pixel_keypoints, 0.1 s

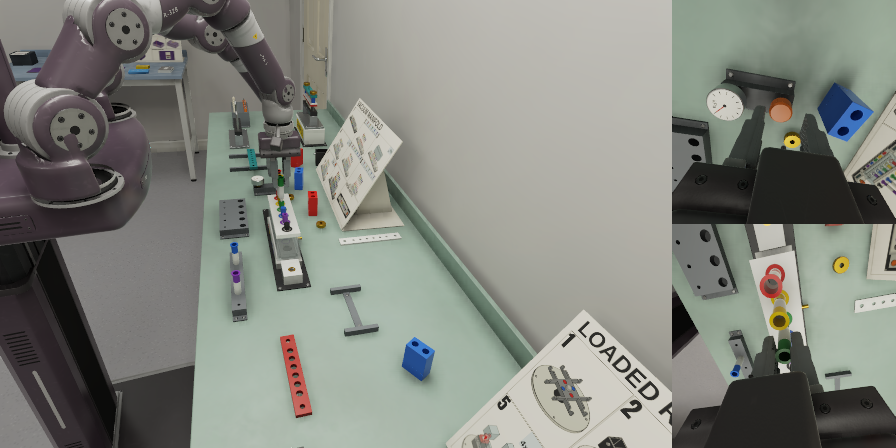R -139 -108 1024, -4 85 53, 97 -10 22, 18. L -189 -173 1332, -4 85 53, 97 -9 22, 42. Base. Camera 1436, 4 -85 -53

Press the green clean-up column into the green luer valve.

R442368502441438504449436500 L440367500 B500500500
